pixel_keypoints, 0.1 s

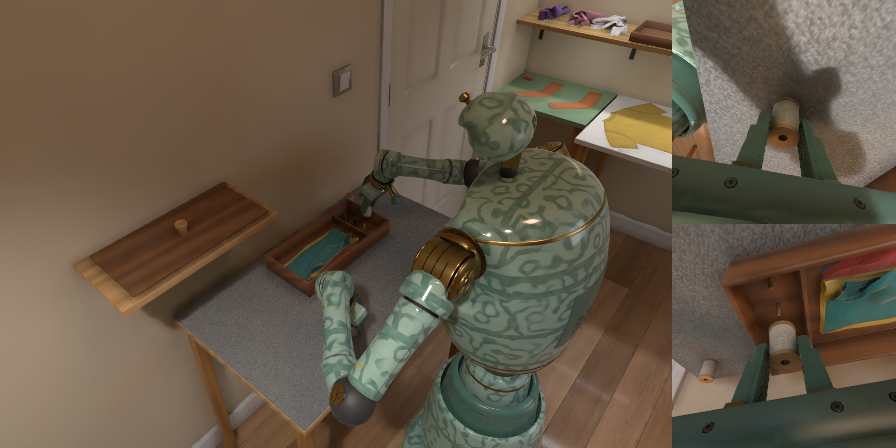R 103 -57 1634, -24 57 79, -66 49 -56, 29. L 49 273 1362, 25 59 77, -74 -40 54, 29. Base. Camera 1106, -3 -78 -63

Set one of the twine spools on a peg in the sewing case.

R538433507531463505523471509 L506618500511643499523655502 B500500500
